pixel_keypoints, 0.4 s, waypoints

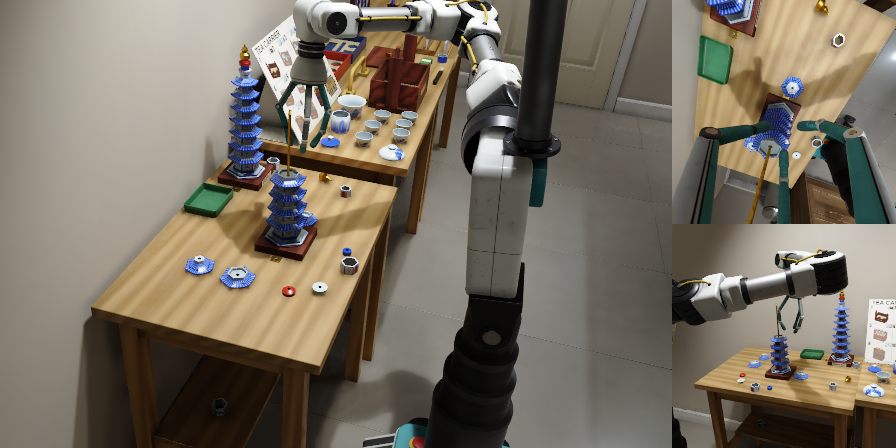R -78 -185 1605, -11 91 40, 91 26 -33, 46, tips 0 -29 200, 26 14 199, -26 15 199. Base. Camera 979, 6 -83 -55

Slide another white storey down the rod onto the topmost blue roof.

R483318513475386522486399508t500500500i500500500m501499500 B500500500
